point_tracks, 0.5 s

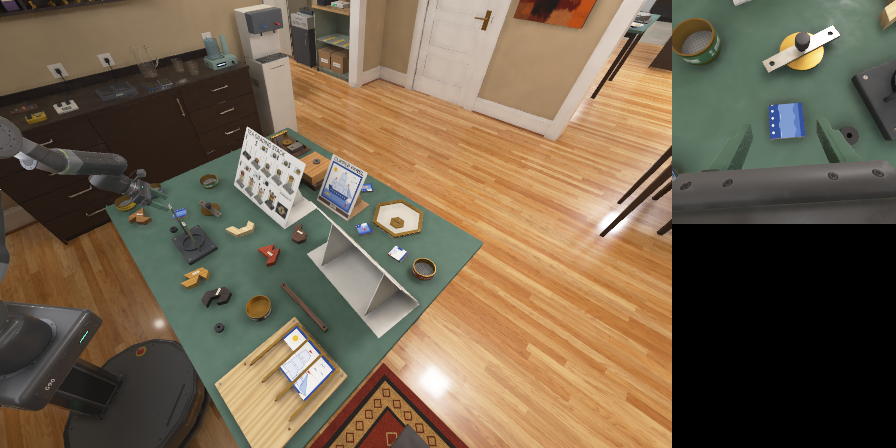R -742 -93 1214, 53 36 77, 45 65 -61, 74. Base. Camera 1728, -1 -68 -73
0: (134.0, 189.1, 1.122)
1: (163.1, 195.1, 1.243)
2: (164.7, 208.3, 1.185)
base: (0.000, 0.000, 0.000)

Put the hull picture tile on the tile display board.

0: (140.3, 192.7, 1.140)
1: (168.4, 198.4, 1.261)
2: (170.3, 211.5, 1.203)
